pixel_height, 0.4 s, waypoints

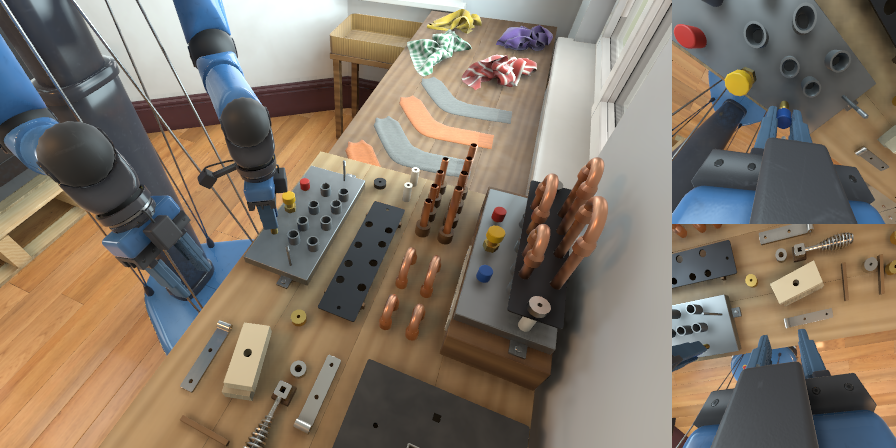R -237 480 320, 34 93 -16, -42 0 -91, 40. L -152 564 513, 1 100 0, 10 0 -99, 21. Base. Camera 628, -3 75 66, 100 3 0

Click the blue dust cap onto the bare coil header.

R189275148 L270218062500500500479 B500500500
